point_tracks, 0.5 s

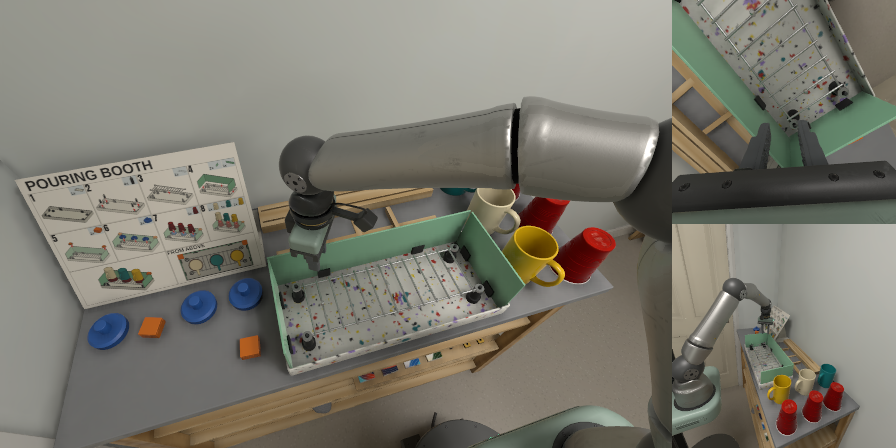R -35 60 601, 1 62 79, -26 76 -59, 30. Base. Camera 682, -1 -62 -78
0: (312.3, 214.2, 0.507)
1: (320.4, 244.3, 0.616)
2: (312.4, 266.3, 0.586)
base: (0.000, 0.000, 0.000)

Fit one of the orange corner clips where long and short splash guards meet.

0: (265.4, 238.9, 0.472)
1: (290.0, 265.0, 0.582)
2: (265.1, 291.9, 0.550)
